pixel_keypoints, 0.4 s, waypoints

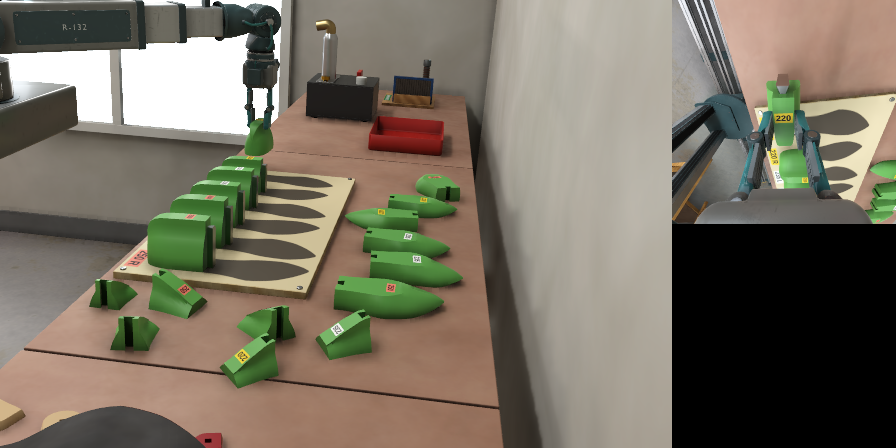R -178 -238 1752, -5 94 34, 98 12 -18, 25. Camera 493, 5 -94 -33

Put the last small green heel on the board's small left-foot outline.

R423263482419341484425343481
